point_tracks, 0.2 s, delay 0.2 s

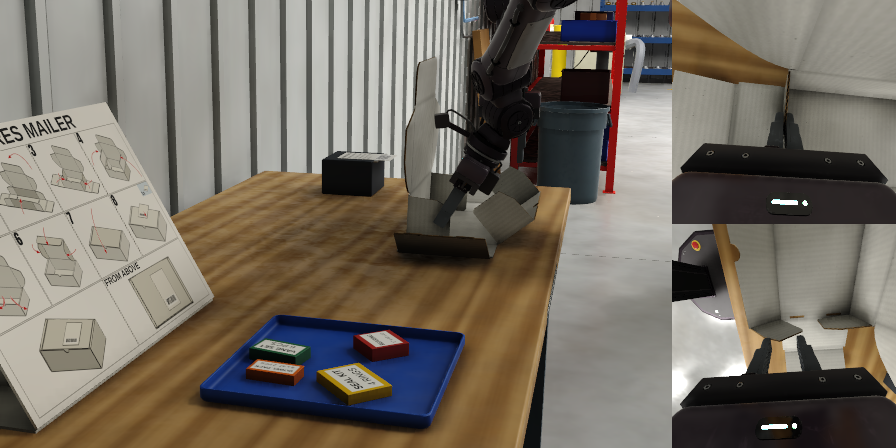R 325 -130 1763, 0 97 23, -97 -6 23, 36. L 180 -9 1576, -48 82 32, 24 -23 94, 2. Base. Camera 400, 0 -97 -23
0: (509.5, 90.8, 1.735)
1: (521.5, 155.2, 1.757)
2: (491.6, 154.0, 1.770)
10: (478.6, 157.8, 1.538)
11: (442.2, 216.1, 1.587)
12: (440.5, 219.0, 1.566)
base: (0.000, 0.000, 0.000)

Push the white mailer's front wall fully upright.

0: (502.3, 99.9, 1.741)
1: (514.5, 163.9, 1.762)
2: (484.7, 162.6, 1.776)
10: (478.7, 159.4, 1.538)
11: (442.6, 217.9, 1.586)
12: (441.0, 220.6, 1.567)
